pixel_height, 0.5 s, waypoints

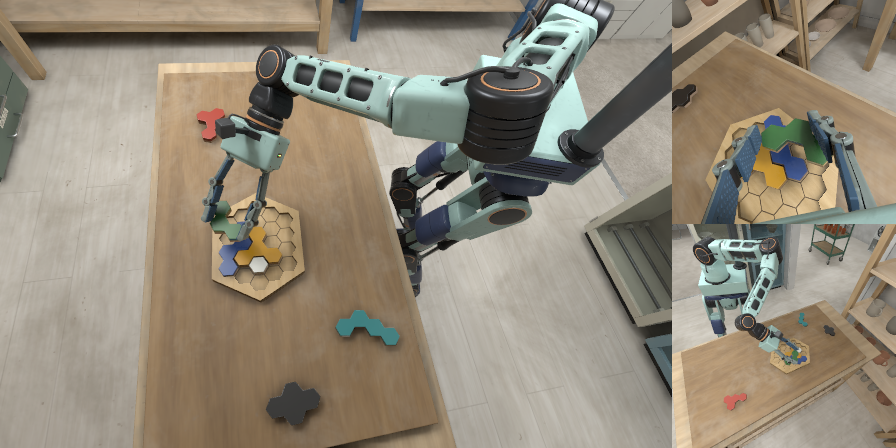R -134 600 306, -33 67 -66, -89 1 45, 65. Base. Camera 719, 10 88 46, 99 -12 0

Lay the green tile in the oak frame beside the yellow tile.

R244241111499430500490 B500500500
